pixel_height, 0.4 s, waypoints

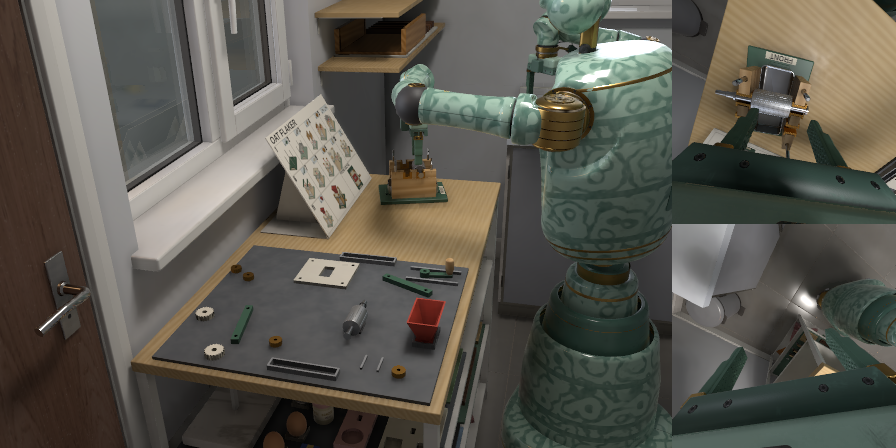R 618 564 2069, -1 100 0, 45 0 -89, 110. L 195 641 1785, 0 100 0, -2 0 -100, 69. Base. Camera 772, -2 43 90, 100 5 0

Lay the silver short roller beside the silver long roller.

R542094209500500500500 L406174129500507499500 B500500500
